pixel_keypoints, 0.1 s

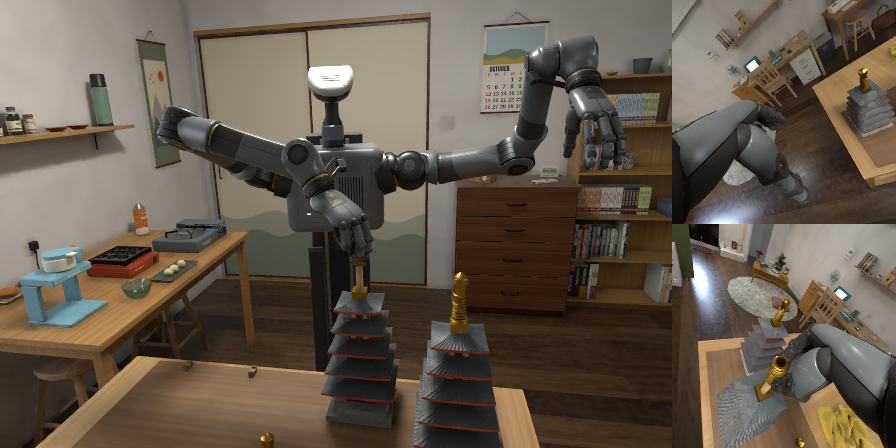R 43 56 914, 22 91 35, 55 18 -82, 13, tips 17 29 124, 25 62 125, 6 55 123, -14 43 57. L 485 -134 889, 4 96 28, 2 -28 96, 96, tips 17 13 122, 29 -106 123, 6 -107 125, -18 -107 121. Base. Camera 681, -4 -96 -28

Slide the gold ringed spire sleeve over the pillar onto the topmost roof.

R508456500517538494523540505t502509497i499490497m500500501r500500500 L750303500 B500500500
